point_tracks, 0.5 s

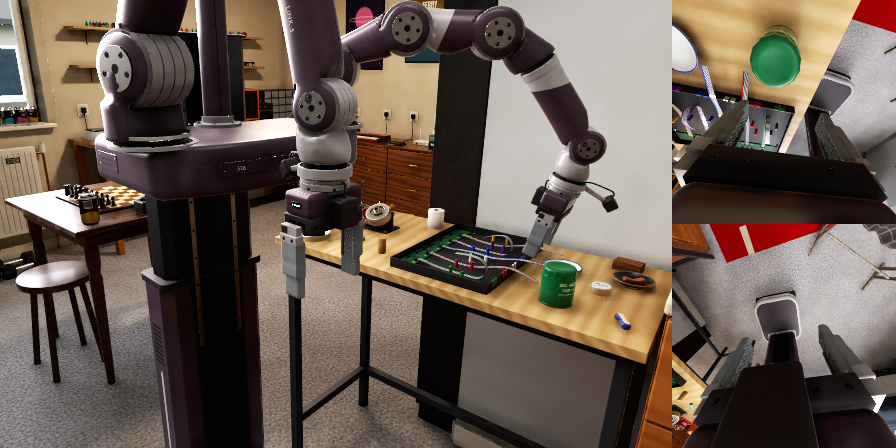R -16 69 665, -1 95 31, -70 21 -68, 94. L 430 41 1043, -22 87 44, -61 23 -76, 94. Base. Camera 486, 1 -95 -31
0: (323.7, 187.9, 0.628)
1: (351.6, 263.0, 0.704)
2: (291.3, 286.9, 0.626)
10: (561.3, 191.7, 0.990)
11: (529.3, 249.8, 0.999)
12: (544.9, 235.8, 1.086)
base: (0.000, 0.000, 0.000)

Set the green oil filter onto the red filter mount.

0: (325.5, 188.4, 0.628)
1: (353.2, 263.5, 0.704)
2: (293.1, 287.3, 0.626)
10: (562.1, 192.4, 0.991)
11: (530.1, 250.5, 1.000)
12: (545.7, 236.5, 1.087)
base: (0.058, -0.005, 0.010)
